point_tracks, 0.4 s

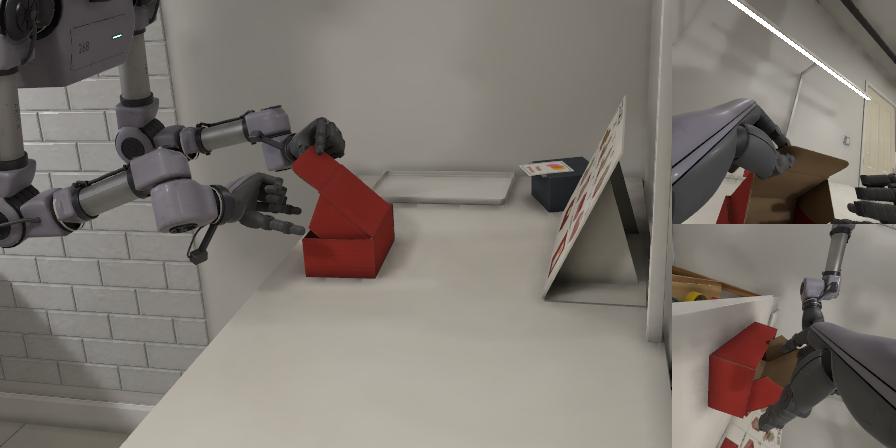R -67 -12 1465, 96 22 17, -7 -41 91, 64, tips 14 -7 124, 25 100 126, 5 43 74, -11 40 66, -27 38 59. L -28 -130 1575, 13 49 -86, -67 69 29, 0, tips 15 -37 124, 21 -48 125, 5 -45 62, -12 -42 56, -28 -40 51. Base. Camera 588, -8 -94 -34
0: (225.9, 200.2, 1.444)
1: (296.2, 226.3, 1.426)
2: (294.7, 206.3, 1.503)
3: (0.014, -0.007, 0.124)
4: (0.025, 0.100, 0.126)
5: (0.005, 0.043, 0.074)
6: (-0.011, 0.040, 0.066)
7: (-0.027, 0.038, 0.059)
10: (312.6, 125.6, 1.679)
11: (316.1, 155.4, 1.578)
12: (323.3, 147.6, 1.572)
13: (0.015, -0.037, 0.124)
14: (0.021, -0.048, 0.125)
15: (0.005, -0.045, 0.062)
16: (-0.012, -0.042, 0.056)
17: (-0.028, -0.040, 0.051)
base: (0.000, 0.000, 0.000)

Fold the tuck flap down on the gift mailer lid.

0: (233.2, 185.4, 1.366)
1: (299.0, 231.6, 1.369)
2: (297.2, 206.2, 1.441)
3: (0.015, -0.007, 0.124)
10: (312.8, 125.8, 1.678)
11: (316.3, 155.5, 1.577)
12: (323.5, 147.7, 1.571)
13: (0.016, -0.048, 0.121)
14: (0.020, -0.038, 0.121)
16: (-0.011, -0.041, 0.057)
17: (-0.027, -0.040, 0.051)
